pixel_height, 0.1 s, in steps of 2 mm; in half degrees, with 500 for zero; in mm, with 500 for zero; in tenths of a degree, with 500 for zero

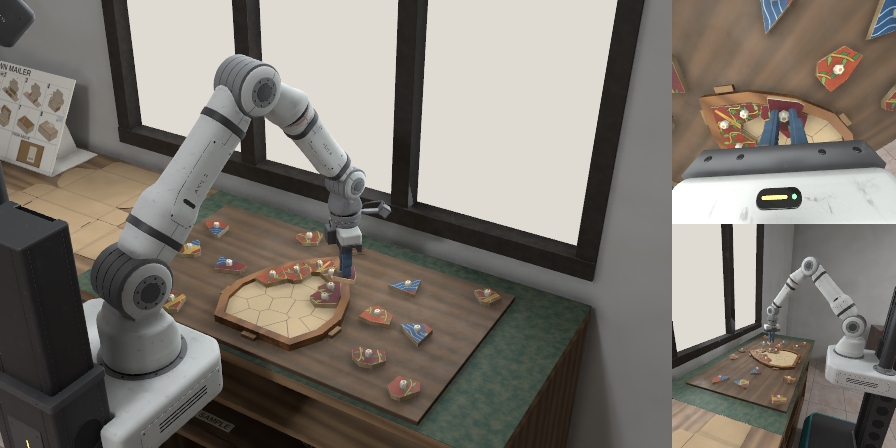R 22 1012 1594, 1 100 1, 23 0 -97, 13. Base. Camera 1849, 0 49 87, 100 0 0

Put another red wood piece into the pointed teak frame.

R329282415499522501493 B500500500
